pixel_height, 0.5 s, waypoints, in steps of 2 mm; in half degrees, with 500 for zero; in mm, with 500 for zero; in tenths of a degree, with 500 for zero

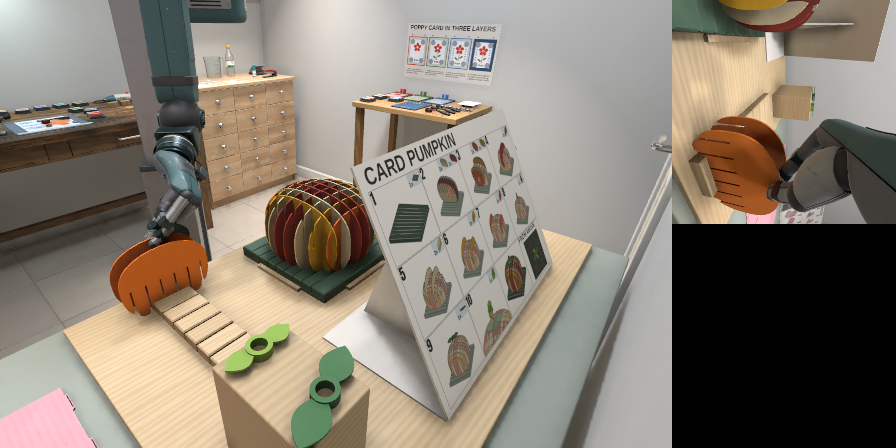R -274 295 496, -44 66 -62, 75 -11 -65, 0, tips 15 40 125, 16 53 126, 7 44 66. Base. Camera 1246, 1 47 88, 100 -1 0

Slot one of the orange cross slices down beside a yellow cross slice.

R145203504t501507498i501493498m500500500 B500500500
